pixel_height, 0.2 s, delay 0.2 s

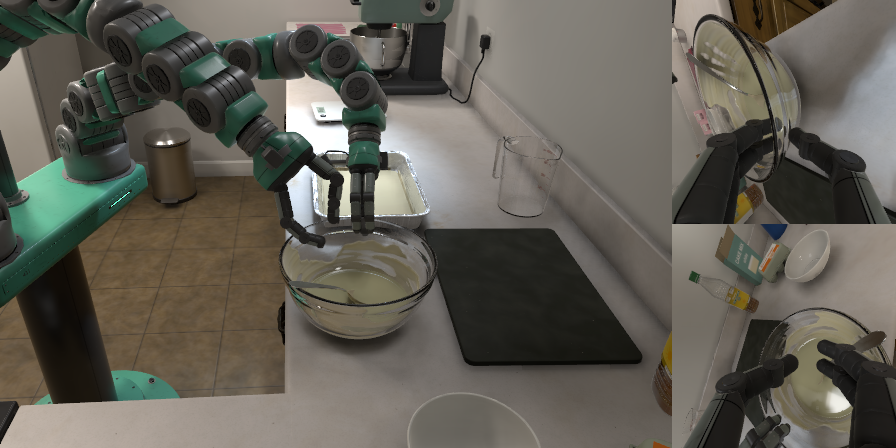R 9 400 702, 72 60 -35, -70 64 -33, 21, tips 0 6 137, 12 44 147, -12 44 147. L 58 499 845, 0 74 -67, 15 67 73, 8, tips 0 13 145, 12 -12 147, -12 -12 147. Camera 597, 1 51 86, 100 -2 0

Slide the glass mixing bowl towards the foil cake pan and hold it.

R338214196t500500500i500500500m500500500 L363223098501500499492t500493498i500507498m500506499
